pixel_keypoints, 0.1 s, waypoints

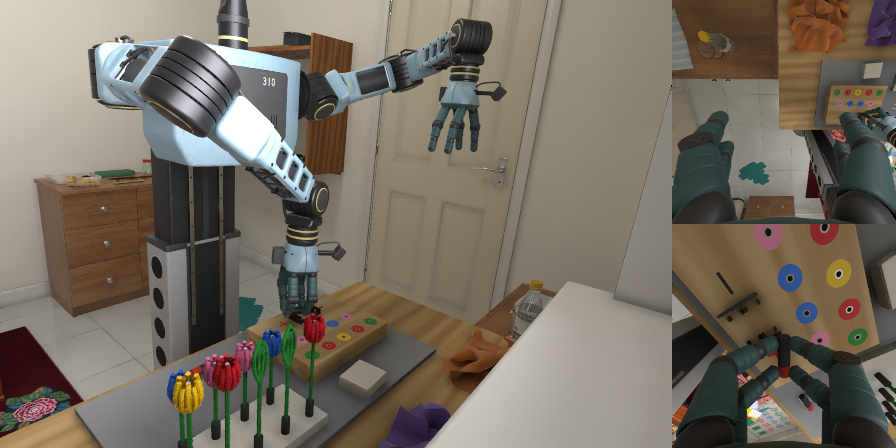R -81 164 805, -12 97 22, 36 24 -90, 8, tips 19 -12 130, 19 12 129, -19 12 129, -19 -12 130. L 261 -173 906, -7 96 27, -65 16 -74, 112, tips 19 66 131, 19 -66 131, -19 -66 131, -19 66 131. Base. Camera 465, 7 -96 -27

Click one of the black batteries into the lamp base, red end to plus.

R473528525463610515470616530t500512495i500482491m500482491r500520490 L625297499603383499629381499 B500500500
